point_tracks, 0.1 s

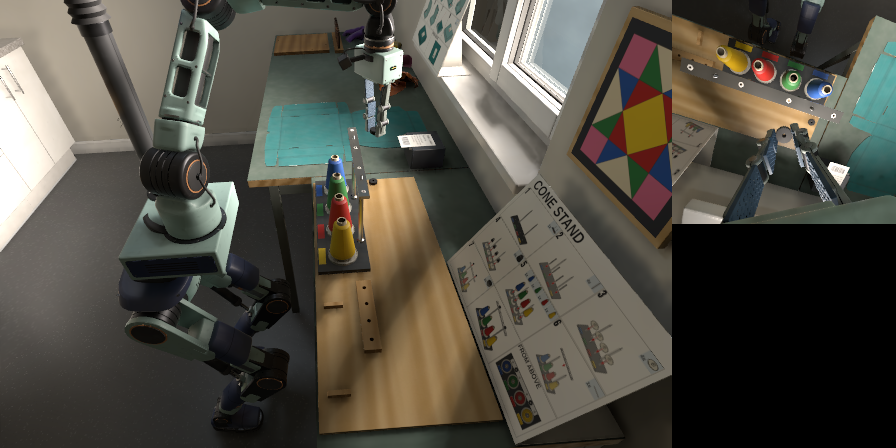R 97 -245 928, 3 73 68, -61 -53 60, 25. Base. Camera 727, -3 -74 -67
0: (376.5, 75.6, 0.846)
1: (380.5, 127.5, 0.914)
2: (368.3, 120.8, 0.941)
base: (0.000, 0.000, 0.000)

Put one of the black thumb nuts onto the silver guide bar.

0: (373.6, 75.0, 0.850)
1: (377.6, 125.7, 0.921)
2: (365.9, 121.0, 0.941)
